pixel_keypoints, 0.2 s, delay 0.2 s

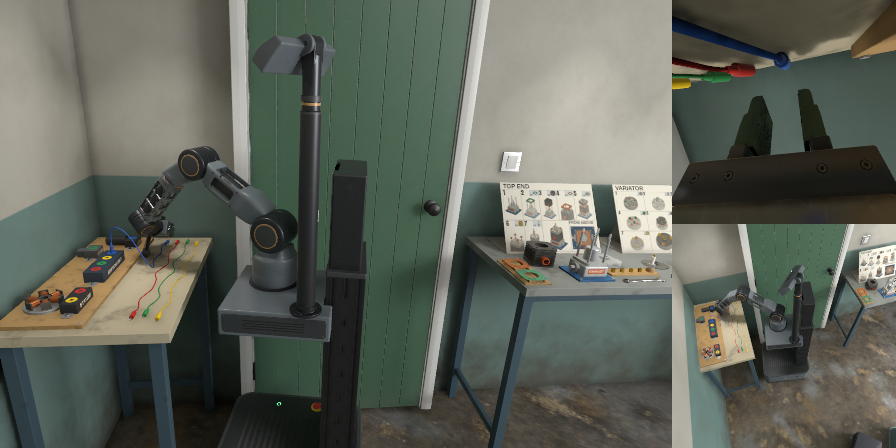R -656 31 1628, 4 20 98, -100 -7 6, 30. Base. Camera 631, 5 -95 -32

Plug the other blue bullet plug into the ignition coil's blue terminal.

R316511505334520505325519504 B500500500
